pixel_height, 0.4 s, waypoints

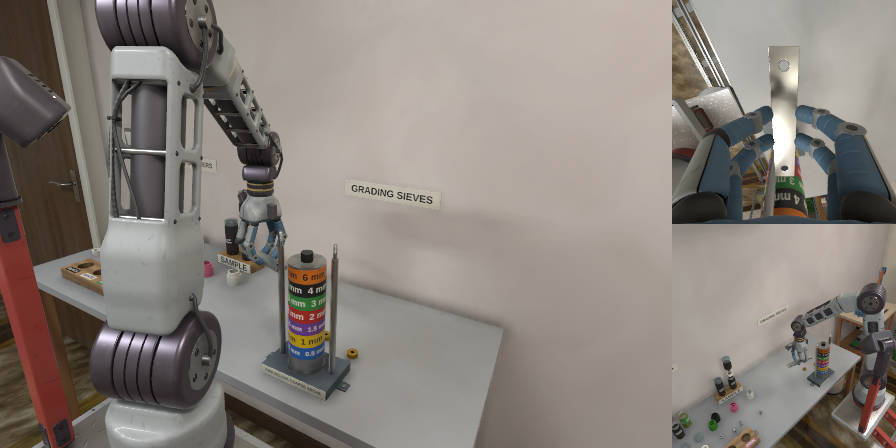R -166 366 842, -1 100 0, 71 1 71, 23, tips 19 -18 146, 18 20 146, -18 20 146, -18 -19 146. Base. Camera 599, 1 32 95, 100 -3 0

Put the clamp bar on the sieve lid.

R294221326500475499485t500512496i500484495m500483494r500516494 B500500500
